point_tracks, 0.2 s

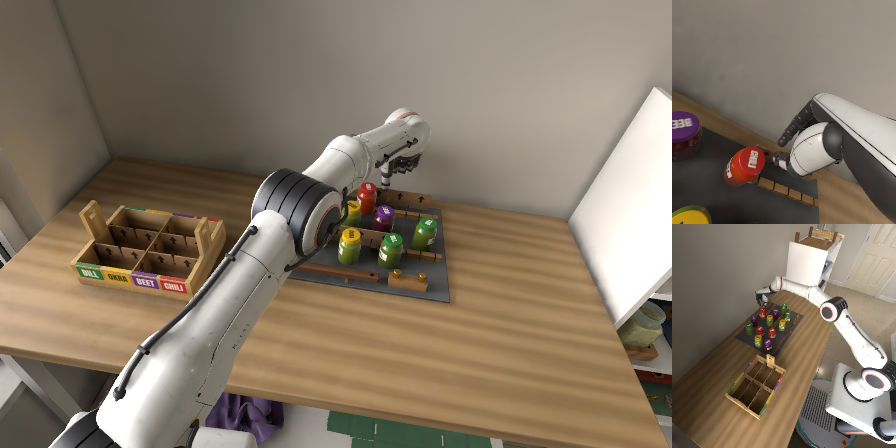R 145 -125 1121, -7 67 74, 23 -71 66, 2, tips 21 50 177, 23 83 178, 9 62 106, -14 57 94, -31 55 85. Base. Camera 743, 7 -74 -67
0: (392.7, 145.4, 1.033)
1: (384.9, 181.9, 1.114)
2: (386.0, 177.1, 1.129)
3: (0.021, 0.050, 0.177)
4: (0.023, 0.083, 0.178)
5: (0.009, 0.062, 0.106)
6: (-0.014, 0.057, 0.094)
7: (-0.031, 0.055, 0.085)
base: (0.000, 0.000, 0.000)

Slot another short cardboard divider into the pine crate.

0: (392.2, 146.9, 1.037)
1: (384.7, 183.3, 1.118)
2: (385.7, 178.6, 1.132)
3: (0.022, 0.050, 0.177)
4: (0.023, 0.084, 0.178)
6: (-0.014, 0.058, 0.094)
7: (-0.030, 0.055, 0.085)
